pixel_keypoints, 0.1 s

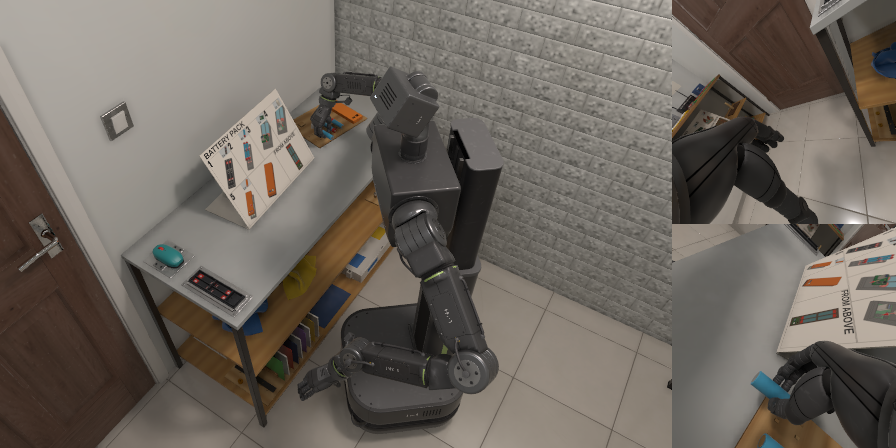R -40 -347 2060, 17 54 83, -69 66 -29, 13, tips 13 26 104, 20 51 105, 6 52 105, -8 34 48, -18 33 44. L -43 443 1470, 1 68 74, 99 -10 7, 81, tips 13 10 103, 18 -89 104, 3 -89 105, -11 -90 102, -24 -88 86. Base. Camera 2116, -1 -67 -74

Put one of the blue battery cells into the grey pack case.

R493347473501377474497382475t501512496i499493498m500496498r500500499l500500500 L482709500501737500465744500 B500500500
